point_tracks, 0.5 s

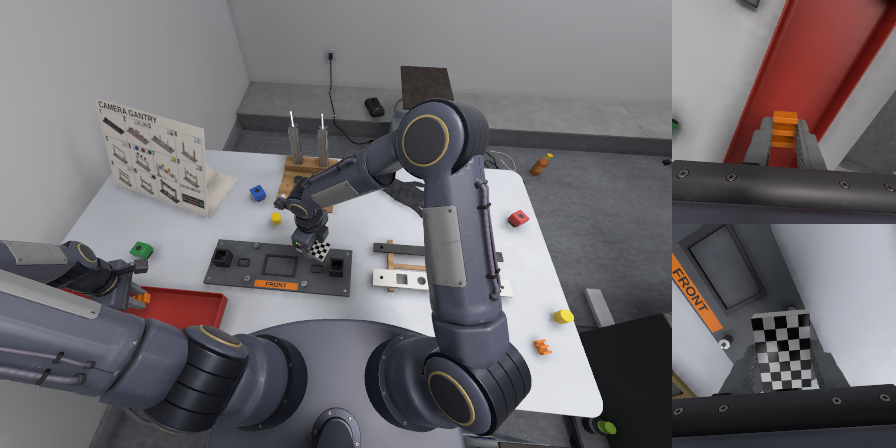R -65 62 770, 0 53 85, 44 -76 48, 53. L -504 193 690, 0 53 85, 25 82 -51, 23. Base. Head 0 58. Camera 786, 0 -53 -85
0: (308.7, 222.3, 0.668)
1: (305.9, 255.1, 0.752)
2: (318.2, 234.7, 0.787)
10: (104.8, 281.9, 0.588)
11: (137.9, 306.2, 0.679)
12: (139.9, 290.0, 0.701)
base: (0.000, 0.000, 0.000)
head: (0.002, 1.011)

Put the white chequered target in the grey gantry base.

0: (270.8, 236.0, 0.681)
1: (276.9, 265.5, 0.767)
2: (281.6, 246.9, 0.799)
10: (104.8, 281.9, 0.588)
11: (138.2, 303.8, 0.682)
12: (139.6, 292.3, 0.698)
head: (0.002, 1.009)
